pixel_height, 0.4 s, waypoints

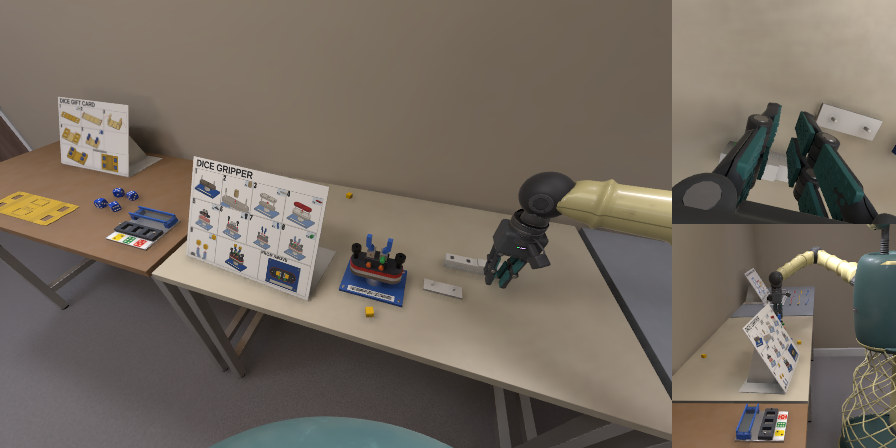R 390 511 410, -2 100 -1, -95 -1 31, 19. Base. Camera 604, 0 65 76, 100 0 0

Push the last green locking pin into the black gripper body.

R509272063501500499500 B500500500
